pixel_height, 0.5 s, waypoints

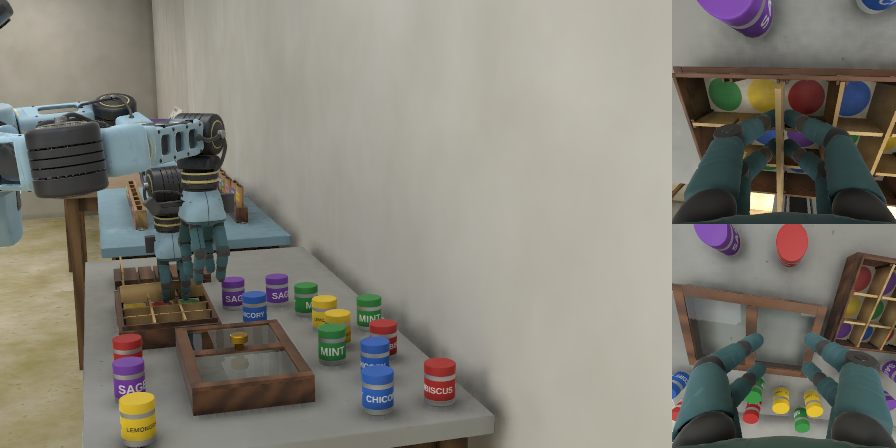R -218 341 1374, 0 100 0, -41 0 91, 41, tips 19 -29 131, 19 29 131, -19 29 131, -19 -29 131. L -317 453 1628, 0 100 9, 27 9 -96, 0, tips 19 5 129, 19 -9 131, -19 -9 131, -19 5 129. Base. Camera 502, 0 19 98, 100 1 0

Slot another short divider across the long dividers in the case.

R203269160500500500501t500500500i500500500m500500500r500500500 L175305027499500502500t500487494i500524487m500524487r500479488
